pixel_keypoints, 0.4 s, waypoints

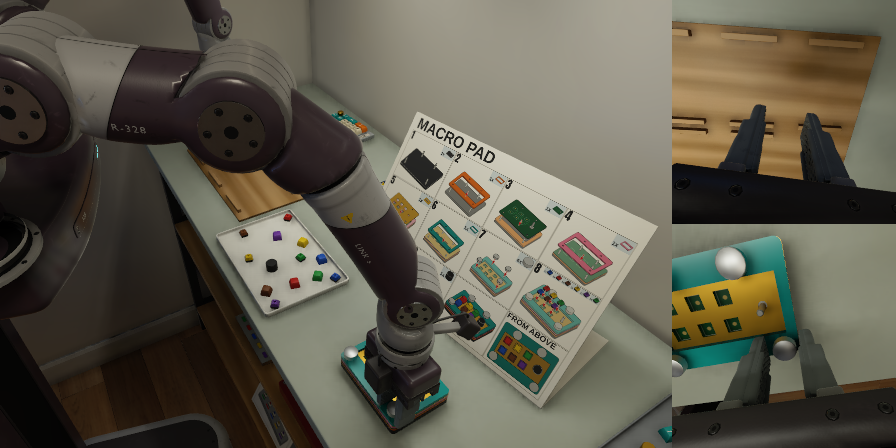R 82 248 706, 0 78 62, 51 54 -67, 30. L -252 -240 1200, 0 78 62, -41 -57 72, 36. Base. Camera 683, -1 -78 -63

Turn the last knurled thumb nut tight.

R567687498538767478579771520 L384270500388337500394353500 B500500500
